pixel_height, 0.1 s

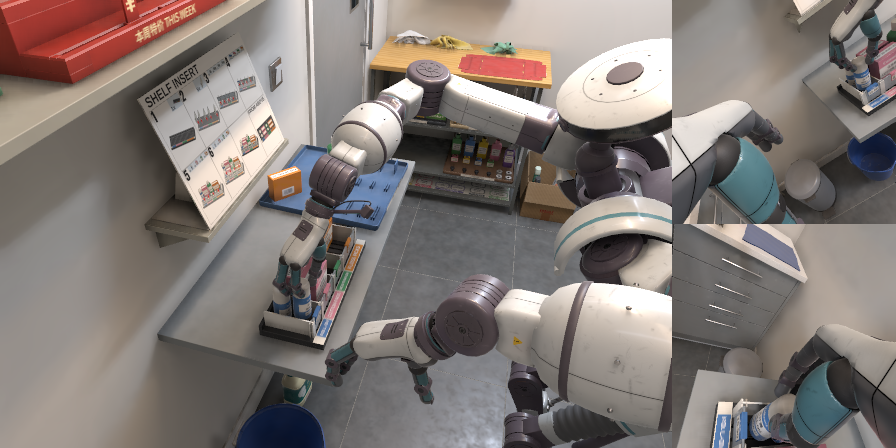R -72 815 844, -1 100 1, -68 0 -73, 25, tips 21 34 153, 30 75 154, 6 84 155. L 74 710 512, 0 100 0, 95 0 -33, 119, tips 22 14 152, 30 -130 154, 6 -130 154. Base. Camera 972, 0 61 80, 100 0 0

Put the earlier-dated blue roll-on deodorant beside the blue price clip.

R304293131500500500486t501517496i499490497m501493498 L382381262 B500500500
